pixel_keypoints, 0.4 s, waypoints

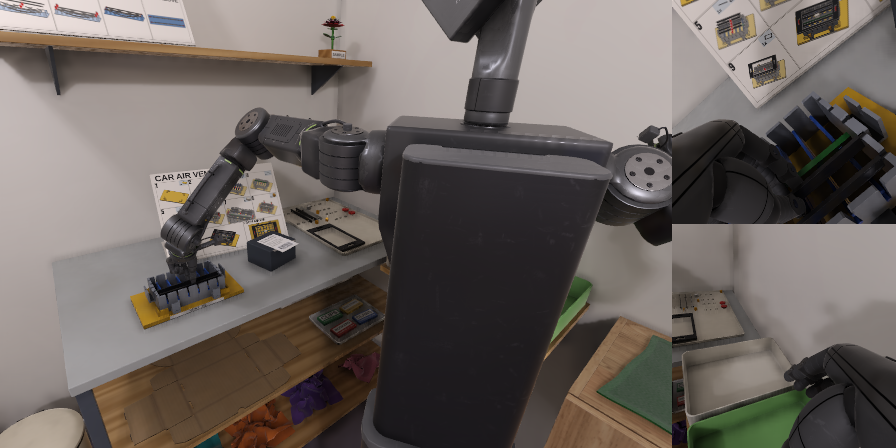R 545 -61 740, -55 75 36, 10 -38 92, 81, tips 13 -10 103, 18 89 104, 3 90 105, -11 90 102, -24 88 86. L -389 150 919, 4 92 40, 60 29 -74, 1, tips 13 -33 105, 20 -47 106, 6 -47 106, -8 -35 53, -17 -34 48. Base. Camera 578, 4 -92 -40

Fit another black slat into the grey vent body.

R795389500761468500735447500t500500500i500500500r500500500 L347522500358584496354578504t500506500i500495500m500495500l500500500 B500500500
